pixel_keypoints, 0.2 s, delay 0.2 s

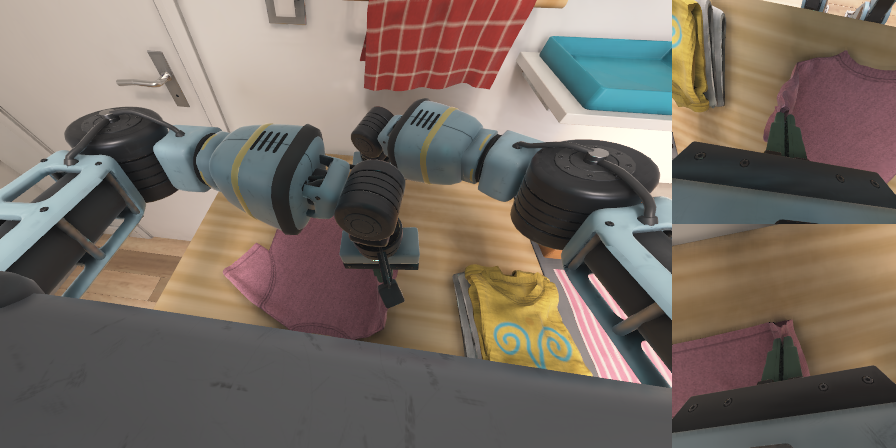R 119 -109 657, 21 33 92, 97 4 -24, 2. L 89 94 440, 23 58 78, -96 3 27, 2. Base. Head 8 55. Camera 535, 0 -57 -82

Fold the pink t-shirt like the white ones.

R526406504531439502536438504 L492518532509569517517569518 B500500500
